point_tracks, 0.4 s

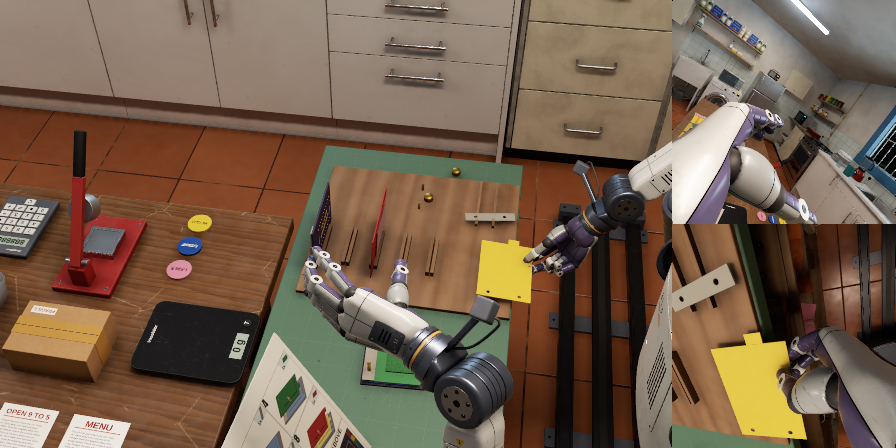R 381 72 1712, -88 47 -1, 20 39 90, 0, tips 20 59 115, 23 72 125, 4 65 123, -10 40 66, -21 39 59. L 29 50 1107, -19 -61 77, 94 12 32, 96, tips 15 12 123, 21 -106 124, 4 -106 125, -13 -107 122, -28 -104 102. Base. Camera 1304, -4 -71 -71
0: (579.9, 230.9, 1.713)
1: (526.6, 257.4, 1.703)
2: (526.7, 261.0, 1.721)
3: (0.020, 0.059, 0.115)
4: (0.023, 0.072, 0.125)
5: (0.004, 0.065, 0.123)
6: (-0.010, 0.040, 0.066)
7: (-0.021, 0.039, 0.059)
10: (378.9, 327.2, 1.014)
11: (399.3, 266.1, 1.125)
12: (315.1, 256.8, 1.088)
13: (0.015, 0.012, 0.123)
14: (0.021, -0.106, 0.124)
15: (0.004, -0.106, 0.125)
16: (-0.013, -0.107, 0.122)
17: (-0.028, -0.104, 0.102)
base: (0.000, 0.000, 0.000)

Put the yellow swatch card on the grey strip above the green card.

0: (575.9, 218.8, 1.693)
1: (521.9, 245.5, 1.683)
2: (522.0, 249.3, 1.701)
3: (0.020, 0.072, 0.106)
4: (0.023, 0.061, 0.123)
5: (0.005, 0.055, 0.119)
6: (-0.010, 0.040, 0.067)
10: (378.9, 327.4, 1.014)
11: (399.3, 266.2, 1.125)
12: (315.1, 256.9, 1.088)
